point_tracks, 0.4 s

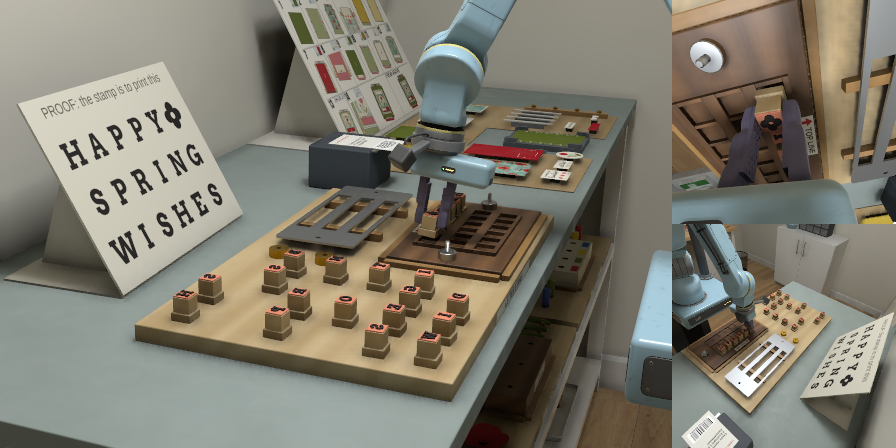R 119 -13 1324, -15 96 25, -92 -23 31, 19. Camera 1287, 2 -95 -31
0: (440.2, 124.9, 1.294)
1: (438.3, 216.7, 1.318)
2: (410.3, 210.1, 1.330)

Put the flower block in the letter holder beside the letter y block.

0: (439.8, 127.6, 1.296)
1: (436.3, 218.9, 1.320)
2: (411.2, 212.8, 1.332)
